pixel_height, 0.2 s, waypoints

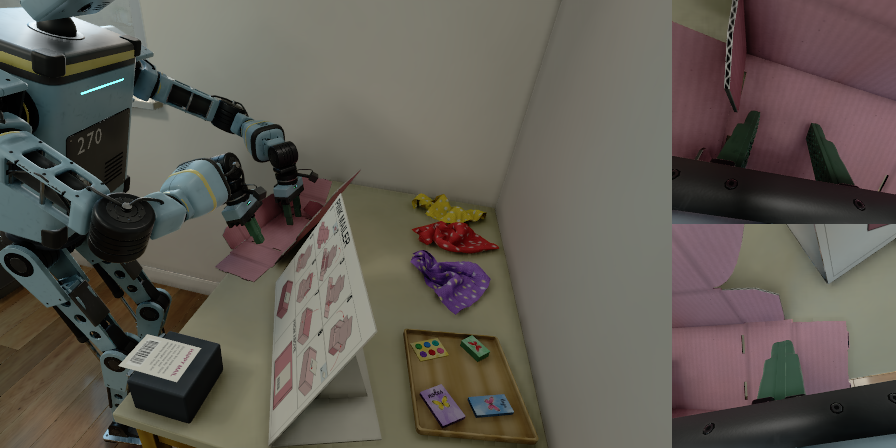R -168 571 861, 40 92 -5, -26 6 -96, 0. L -94 623 1076, 17 98 -8, -35 -1 -94, 50. Base. Camera 652, 3 51 86, 100 -7 0

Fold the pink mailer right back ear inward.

R258256064496486494501 L292222008500500500500 B500500500
